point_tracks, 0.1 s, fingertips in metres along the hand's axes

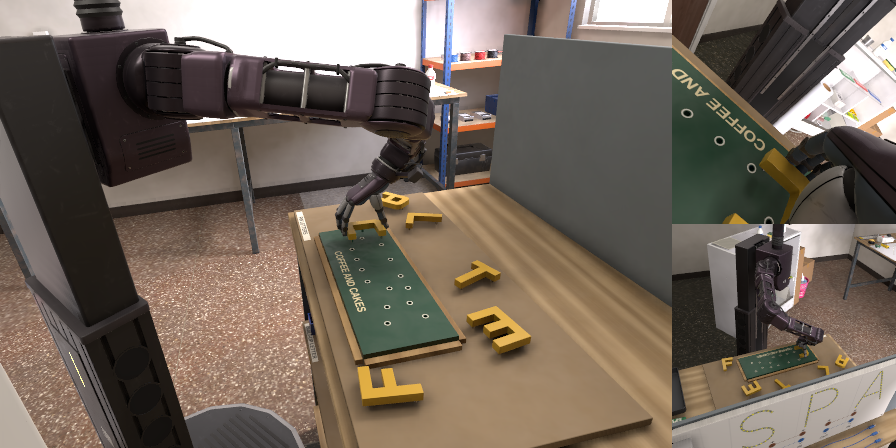R 59 7 921, 6 89 45, -98 14 -13, 76, tips 12 -7 104, 18 82 105, 3 82 105, -10 82 102, -23 76 91. Base. Camera 1341, -7 -89 -45
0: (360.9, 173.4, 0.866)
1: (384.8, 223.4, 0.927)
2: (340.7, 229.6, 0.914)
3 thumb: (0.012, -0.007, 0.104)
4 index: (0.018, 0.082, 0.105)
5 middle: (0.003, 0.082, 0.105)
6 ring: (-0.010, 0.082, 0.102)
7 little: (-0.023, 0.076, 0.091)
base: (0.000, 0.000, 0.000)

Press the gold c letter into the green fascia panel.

0: (362.8, 177.8, 0.864)
1: (383.5, 227.8, 0.925)
2: (346.5, 233.9, 0.912)
3 thumb: (0.012, 0.019, 0.107)
4 index: (0.018, 0.067, 0.106)
5 middle: (0.003, 0.072, 0.105)
6 ring: (-0.010, 0.080, 0.102)
